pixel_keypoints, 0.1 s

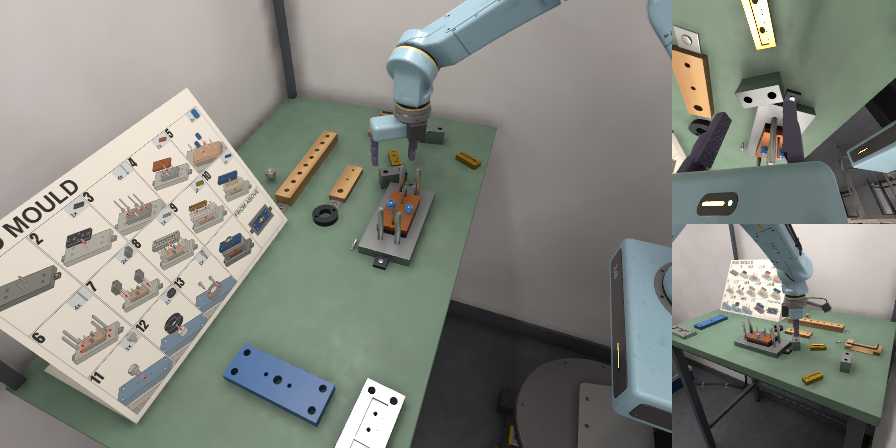R 149 -143 823, 6 70 71, 99 -15 6, 65. Camera 570, -6 -70 -71

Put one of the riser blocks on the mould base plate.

R574320507550403506590394507
